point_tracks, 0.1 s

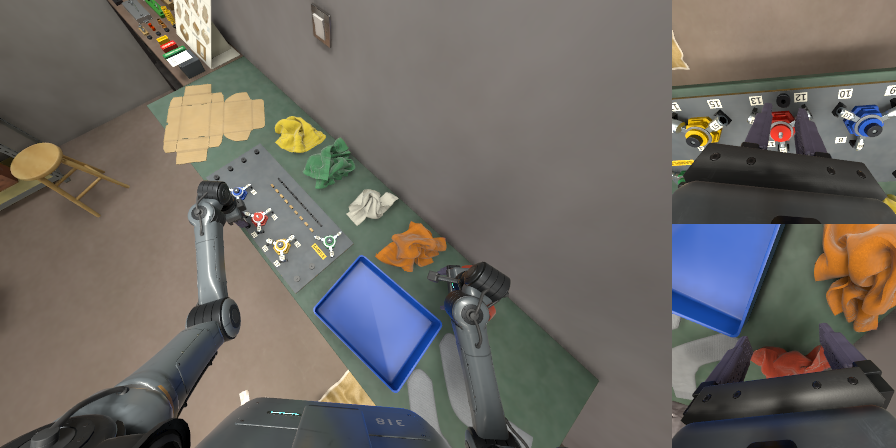R 339 205 699, 0 36 93, 7 -93 36, 94. L -359 -16 857, 0 36 93, -43 -84 33, 34. Base. Camera 869, 0 -36 -93
0: (464.2, 284.7, 0.587)
1: (445.6, 308.4, 0.678)
2: (441.6, 270.5, 0.719)
10: (226.8, 205.0, 0.745)
11: (239.0, 213.0, 0.866)
12: (243.1, 224.7, 0.848)
base: (0.000, 0.000, 0.000)

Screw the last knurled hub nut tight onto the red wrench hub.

0: (464.3, 284.7, 0.587)
1: (445.6, 308.4, 0.678)
2: (441.7, 270.5, 0.719)
10: (227.8, 206.2, 0.752)
11: (239.7, 213.9, 0.873)
12: (243.9, 225.5, 0.855)
